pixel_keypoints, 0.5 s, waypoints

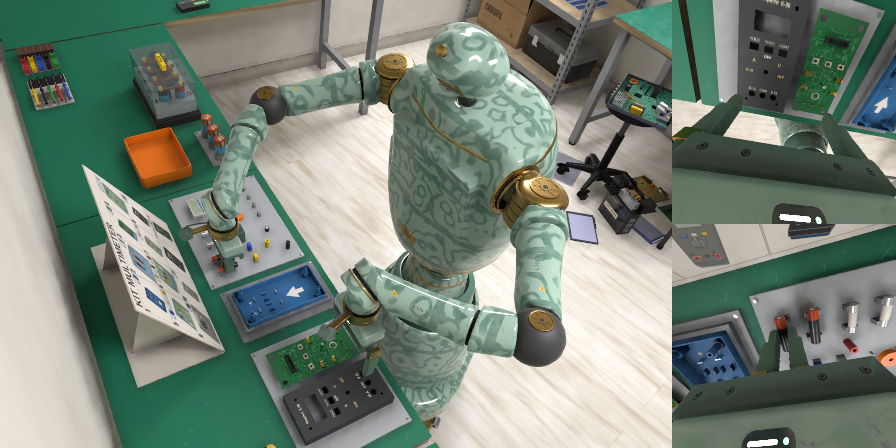R -263 98 1405, -7 68 73, -48 -67 57, 13. L 34 244 1162, -9 67 74, -47 -68 56, 110. Base. Camera 1953, 8 -67 -73

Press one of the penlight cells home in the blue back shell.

R408516452412571458409562453 L523630500 B500500500
